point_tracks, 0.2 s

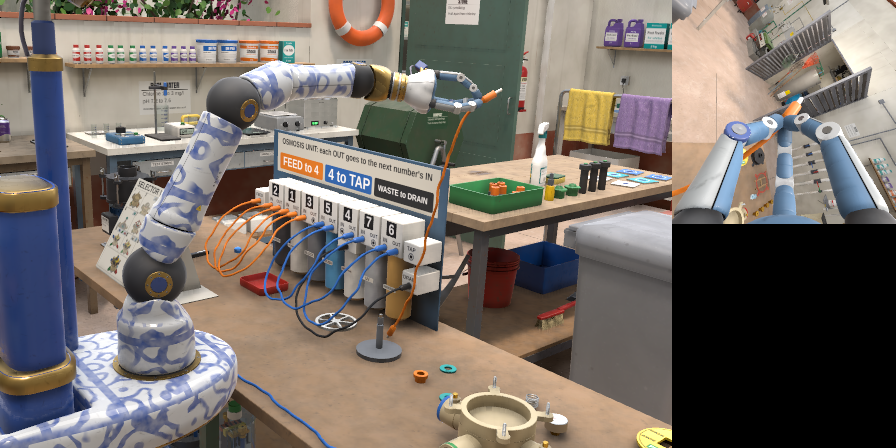R 291 -260 1532, 99 16 3, 7 -25 -97, 1, tips 0 -8 147, 6 3 145, -9 6 147. Base. Camera 741, 4 -96 -26
0: (417.4, 89.5, 1.529)
1: (472.5, 101.0, 1.543)
2: (475.0, 96.8, 1.522)
3: (0.000, -0.008, 0.147)
4: (0.006, 0.003, 0.145)
5: (-0.009, 0.006, 0.147)
base: (0.000, 0.000, 0.000)

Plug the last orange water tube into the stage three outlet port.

0: (408.2, 72.6, 1.516)
1: (462.9, 87.6, 1.532)
2: (465.5, 83.6, 1.512)
3: (0.000, -0.004, 0.144)
4: (0.004, 0.002, 0.144)
5: (-0.002, 0.001, 0.144)
